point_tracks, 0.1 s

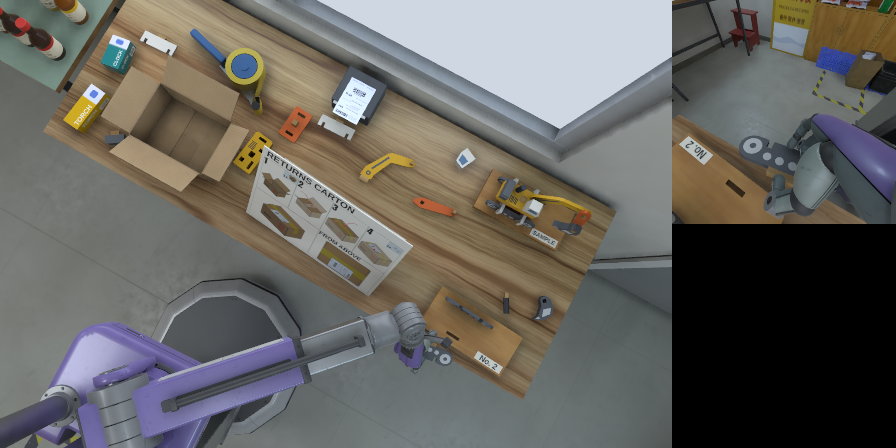R 239 323 1296, 54 0 84, -36 90 23, 19, tips 16 20 106, 17 76 105, 7 32 73, -8 29 67, -17 31 59. Base. Camera 1416, 1 -10 -99
0: (407.7, 357.8, 1.195)
1: (430.1, 341.2, 1.291)
2: (424.1, 353.8, 1.300)
3: (0.016, 0.020, 0.106)
4: (0.017, 0.076, 0.105)
5: (0.007, 0.032, 0.073)
6: (-0.008, 0.029, 0.067)
7: (-0.017, 0.031, 0.059)
base: (0.000, 0.000, 0.000)

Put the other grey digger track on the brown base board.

0: (428.5, 355.4, 1.202)
1: (447.5, 345.0, 1.301)
2: (443.4, 352.9, 1.305)
3: (0.016, 0.024, 0.105)
4: (0.017, 0.072, 0.104)
6: (-0.008, 0.029, 0.065)
7: (-0.016, 0.031, 0.060)
